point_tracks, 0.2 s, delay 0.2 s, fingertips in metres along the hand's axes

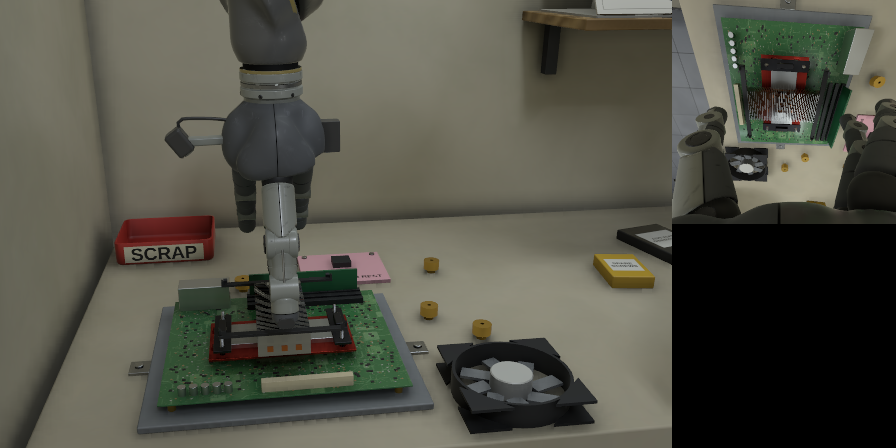R -60 43 728, 1 94 34, -14 -34 93, 152, tips 0 -91 176, 30 119 162, 0 90 178, -30 119 162. Base. Camera 398, 0 -94 -34
0: (273.3, 152.6, 0.686)
1: (283.7, 301.3, 0.647)
2: (273.3, 235.3, 0.808)
3 thumb: (0.000, -0.091, 0.176)
4 index: (0.030, 0.119, 0.162)
5 middle: (0.000, 0.090, 0.178)
6 ring: (-0.030, 0.119, 0.162)
base: (0.000, 0.000, 0.000)

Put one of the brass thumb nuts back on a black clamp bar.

0: (276.2, 147.9, 0.689)
1: (291.6, 295.3, 0.651)
2: (272.0, 231.3, 0.809)
3 thumb: (0.000, -0.089, 0.176)
4 index: (0.030, 0.125, 0.157)
5 middle: (0.000, 0.086, 0.178)
6 ring: (-0.030, 0.125, 0.157)
